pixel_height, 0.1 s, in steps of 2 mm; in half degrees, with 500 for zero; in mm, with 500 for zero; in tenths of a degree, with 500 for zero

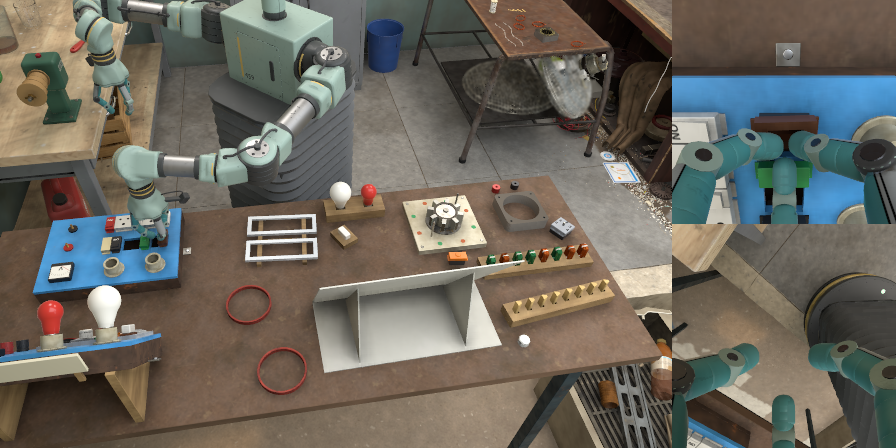R -615 900 1298, 1 100 0, 94 -1 35, 41, tips 0 -29 147, 25 14 146, -25 14 146. L -453 1023 917, 0 100 0, 63 0 -78, 9, tips 0 13 144, 8 -5 143, -13 -7 145. Base. Camera 1903, 0 73 68, 100 -1 0

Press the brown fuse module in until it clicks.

R121106501500500500501t500499500i500500500m500500500 L159235433500500500512t500506503i508495504m498499501 B500500500
